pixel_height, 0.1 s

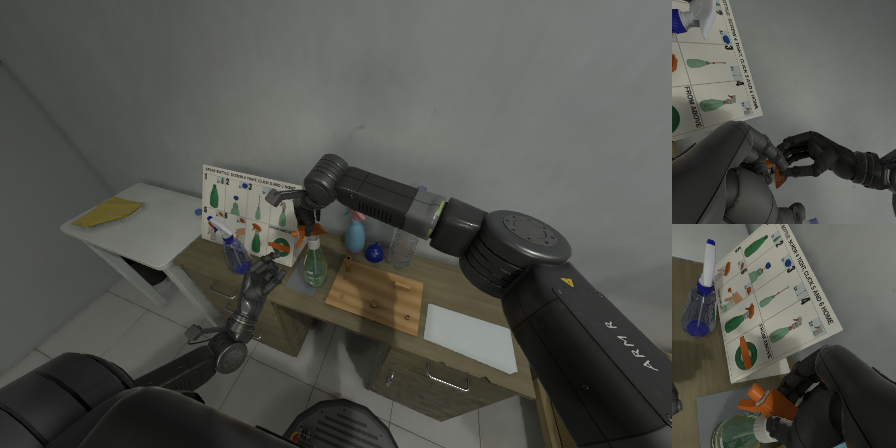R -83 429 431, -3 100 -9, -46 7 88, 17, tips 16 31 124, 19 64 125, 4 62 125, -13 59 121, -28 60 109. L -139 443 323, 80 -51 31, 38 4 -92, 23, tips 15 -20 124, 15 -74 125, 6 -44 74, -10 -40 66, -21 -39 60. Base. Head 17 43. Camera 689, 0 69 72, 100 0 0

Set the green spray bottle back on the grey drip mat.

R295226254501501500485t501536484i500480493m500490495r501495498l500500500 L276264246500500500499t500500500i500500500m500500500r500500500l500500500
